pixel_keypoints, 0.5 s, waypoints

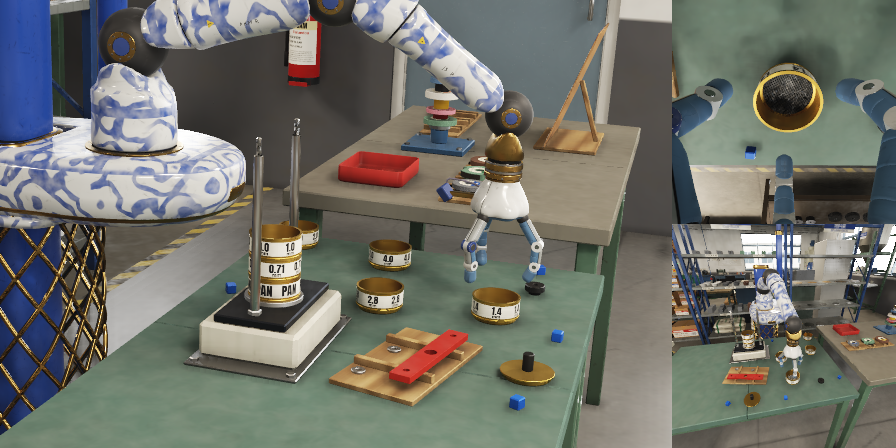R 254 71 1807, -6 96 27, 74 -14 66, 94, tips 0 -55 147, 48 28 147, -48 28 147. Base. Camera 1384, 4 -96 -28

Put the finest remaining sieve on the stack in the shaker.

R665475505635592504681572506t500500500i500499500m500500500 B500500500
